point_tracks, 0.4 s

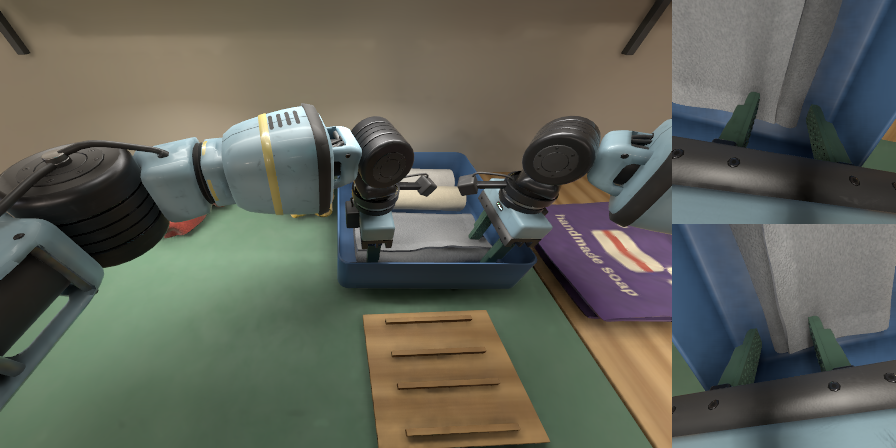R 280 43 480, -5 66 75, 0 -75 66, 51. L 66 46 481, 5 66 75, 2 75 -67, 50. Base. Head 0 45. Camera 411, 0 -71 -71
0: (518.6, 199.6, 0.390)
1: (488.7, 261.2, 0.457)
2: (474.3, 231.4, 0.503)
10: (373.3, 201.2, 0.391)
11: (371.3, 262.6, 0.457)
12: (367.3, 232.8, 0.504)
base: (0.000, 0.000, 0.000)
head: (0.000, 0.785)

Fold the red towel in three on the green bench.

0: (521.6, 196.3, 0.383)
1: (491.3, 259.9, 0.448)
2: (476.2, 230.0, 0.496)
10: (373.9, 197.6, 0.384)
11: (371.9, 261.0, 0.449)
12: (367.8, 231.1, 0.496)
head: (0.000, 0.782)
